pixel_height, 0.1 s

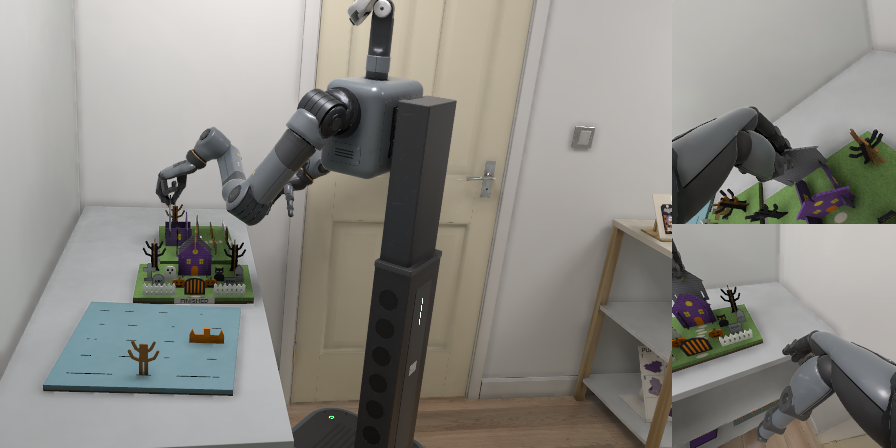R -139 686 2140, -19 85 -50, -86 10 50, 96, tips 17 -13 122, 29 106 123, 6 107 125, -18 107 121. L -441 611 1926, -8 100 -1, 97 8 23, 0, tips 17 -40 123, 24 -53 125, 6 -53 124, -14 -43 56. Base. Camera 764, 3 32 95, 100 -9 0

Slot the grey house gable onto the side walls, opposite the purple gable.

R275210078500500500500t500500500 L169201147t505474488i499516493m500511495r500500500
